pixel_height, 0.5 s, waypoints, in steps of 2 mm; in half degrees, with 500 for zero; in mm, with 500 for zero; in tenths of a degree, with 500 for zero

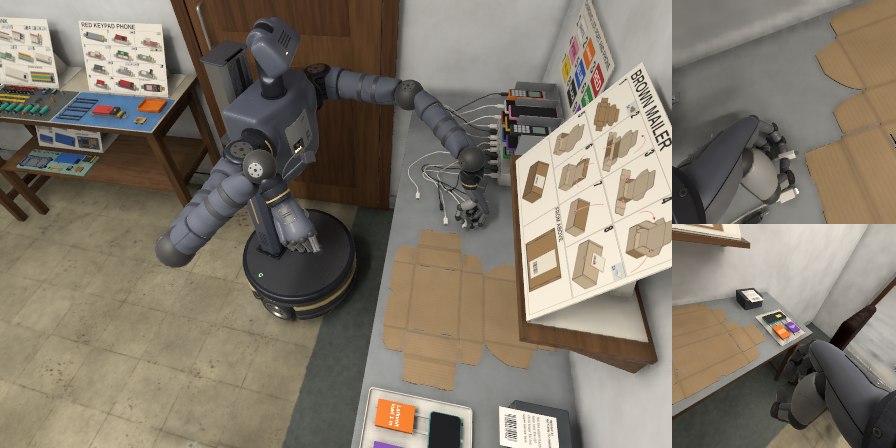R -93 764 573, 32 94 10, 30 0 -95, 13, tips 17 28 106, 17 67 108, 6 43 74, -10 40 66, -22 39 60. L 331 1011 804, -49 84 -24, -87 -48 10, 0, tips 19 -36 106, 21 -54 108, 7 -45 63, -10 -43 55, -22 -42 51. Base. Camera 1804, -5 77 63, 100 6 0

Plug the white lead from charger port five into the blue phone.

R316242520500500500501t500499500i500501499m500500499r500500500l500500500 L462225396500499500501t501498499i500503498m500500499r500500500l501500499 B500500500
